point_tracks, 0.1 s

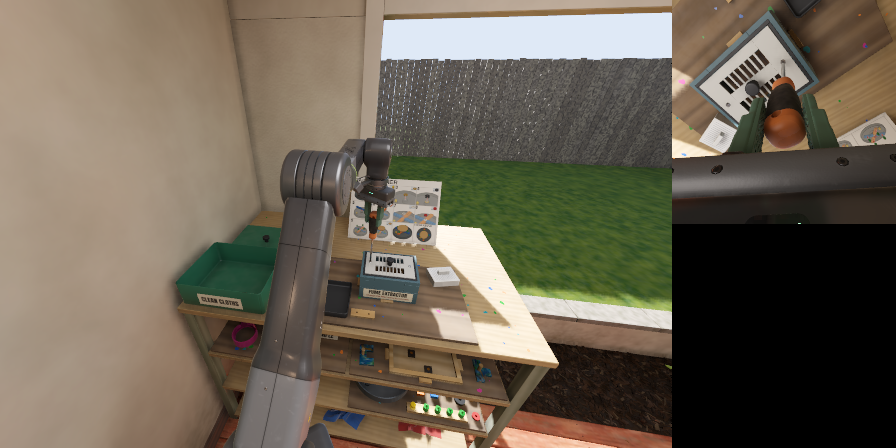R 122 -12 850, 0 85 53, -74 -36 57, 33. Camera 1577, 0 -86 -52
0: (375.2, 185.3, 0.786)
1: (378.9, 222.1, 0.834)
2: (365.7, 216.4, 0.865)

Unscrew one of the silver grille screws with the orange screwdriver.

0: (375.6, 184.7, 0.785)
1: (378.6, 220.5, 0.838)
2: (366.5, 216.9, 0.857)
